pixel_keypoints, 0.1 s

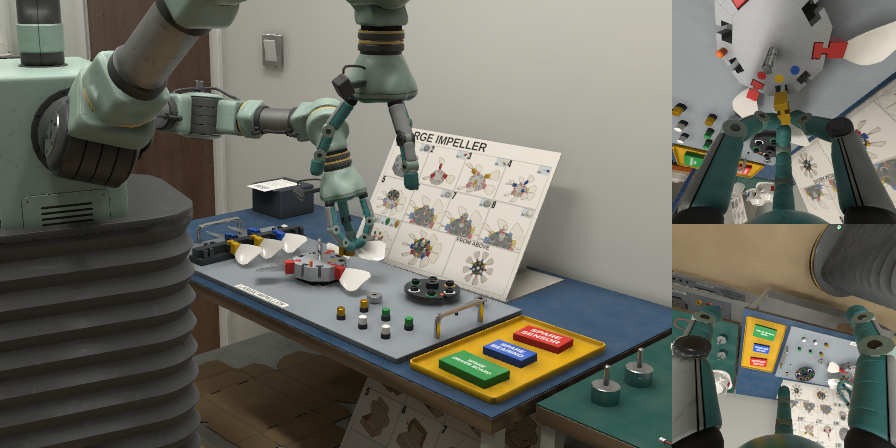R 57 -76 1166, 0 96 27, -45 -25 86, 142, tips 0 -82 147, 71 41 147, -71 41 147. L 36 37 1698, 22 96 16, -17 -12 98, 7, tips 0 16 147, 9 -7 145, -6 -4 143. Base. Camera 584, 0 -96 -27

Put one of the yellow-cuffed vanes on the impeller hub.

R543278500573432500513397500 L504440500517528498519530502t501481489i488518488m498504500 B500500500
